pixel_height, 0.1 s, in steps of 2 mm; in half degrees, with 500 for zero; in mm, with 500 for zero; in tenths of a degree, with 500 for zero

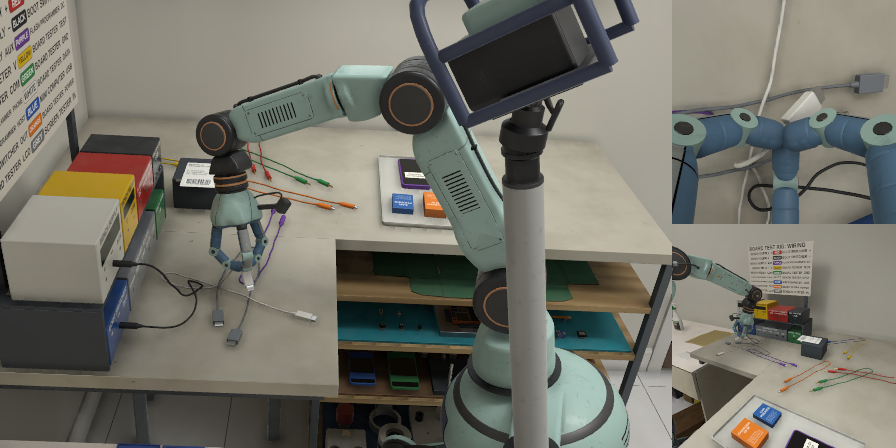R -118 765 1121, 18 94 -28, -66 -10 -74, 0, tips 0 -8 132, 6 3 131, -7 5 133. Base. Camera 1683, 3 51 86, 100 -6 0

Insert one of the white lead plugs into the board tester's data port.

R236265457509533507500t500509493i491494492m512492489 B500500500
